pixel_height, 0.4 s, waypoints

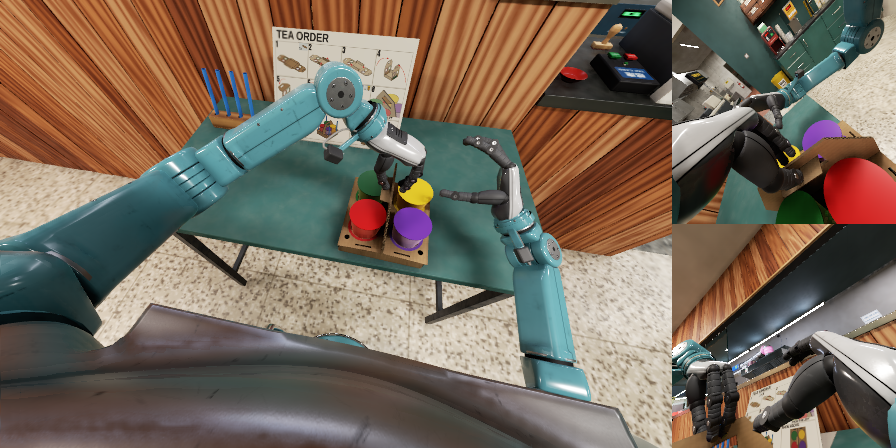R 245 328 323, -89 0 45, 31 -71 63, 91, tips 15 -6 124, 21 100 125, 4 100 125. L 133 361 307, 17 99 -3, -97 17 16, 17, tips 15 -20 124, 21 -53 126, 4 -51 125. Base. Camera 533, 0 86 51, 100 0 0

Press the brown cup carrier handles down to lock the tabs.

R458168204t500500500m500500500 L398187163500500499483t504459485i498523487m501512493 B500500500
